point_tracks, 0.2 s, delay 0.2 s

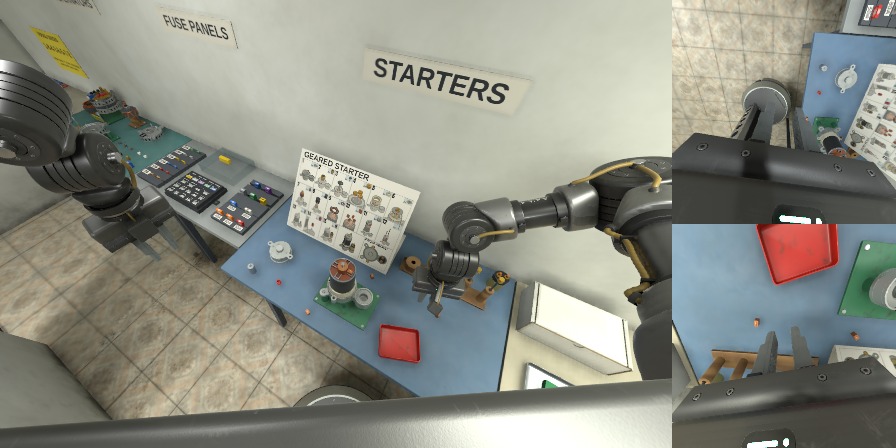R 246 203 685, 0 63 78, -98 -17 14, 20. L -342 49 499, 0 62 78, 65 -59 47, 26. Base. Camera 776, 0 -63 -78
0: (439.7, 277.2, 0.591)
1: (433.0, 299.2, 0.682)
2: (417.9, 296.0, 0.688)
10: (122.3, 206.8, 0.405)
11: (173.3, 240.4, 0.510)
12: (150.9, 255.2, 0.488)
base: (0.000, 0.000, 0.000)

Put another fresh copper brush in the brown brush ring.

0: (454.2, 289.4, 0.620)
1: (445.6, 310.8, 0.707)
2: (431.5, 304.0, 0.720)
10: (122.2, 206.8, 0.405)
11: (173.2, 240.4, 0.510)
12: (150.8, 255.2, 0.488)
